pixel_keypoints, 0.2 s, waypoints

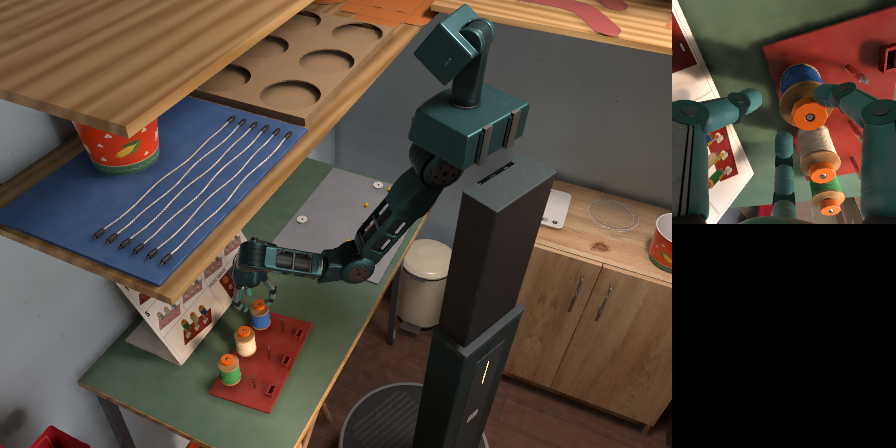R -229 207 1637, 1 75 66, 43 60 -68, 50, tips 0 -31 153, 33 19 154, -26 15 152. Base. Camera 2223, 1 -75 -66

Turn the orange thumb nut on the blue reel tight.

R423579484422613483429637486t500501500i491495498m500501500
